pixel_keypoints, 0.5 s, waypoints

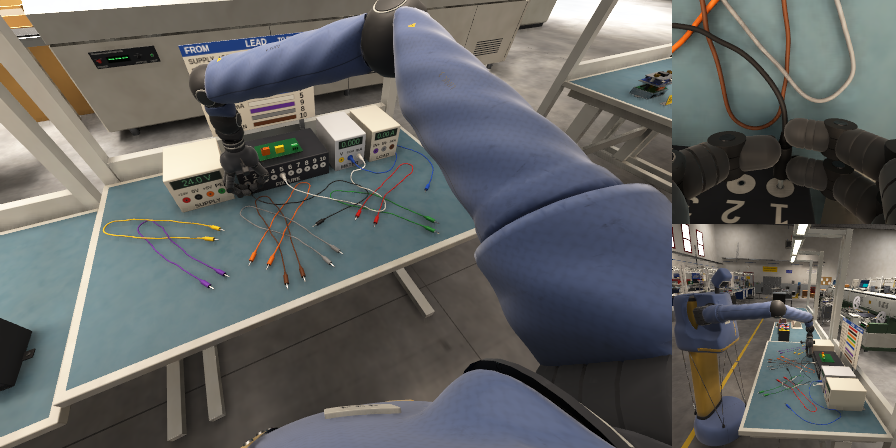R -297 -115 898, -2 62 78, -90 33 -28, 3, tips 0 -14 159, 15 10 161, -15 13 161. Base. Head -15 48. Camera 644, 0 -67 -75

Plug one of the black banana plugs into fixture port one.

R403402516414442513411444516t500519487i500487492m500484491 B500500500
